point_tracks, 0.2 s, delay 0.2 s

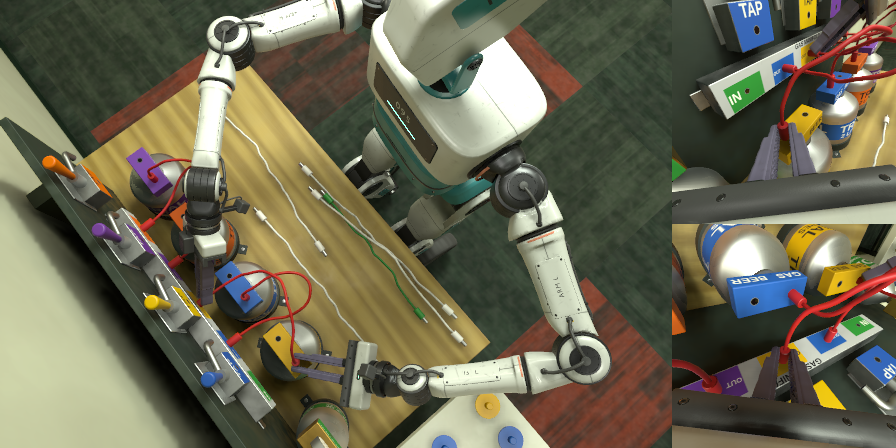R -278 151 1075, -12 87 49, 51 47 -72, 15. L -78 299 1091, -88 -3 47, 15 -96 22, 16. Base. Camera 1354, 0 -23 -97
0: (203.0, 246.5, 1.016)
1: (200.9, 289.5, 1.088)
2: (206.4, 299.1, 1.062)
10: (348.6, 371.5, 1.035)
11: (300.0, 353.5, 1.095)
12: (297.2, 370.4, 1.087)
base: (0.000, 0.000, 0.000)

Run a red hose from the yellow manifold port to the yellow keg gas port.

0: (203.7, 246.3, 1.016)
1: (201.1, 286.9, 1.094)
2: (209.2, 301.1, 1.056)
10: (348.8, 371.3, 1.031)
11: (300.0, 350.1, 1.091)
12: (296.1, 374.8, 1.079)
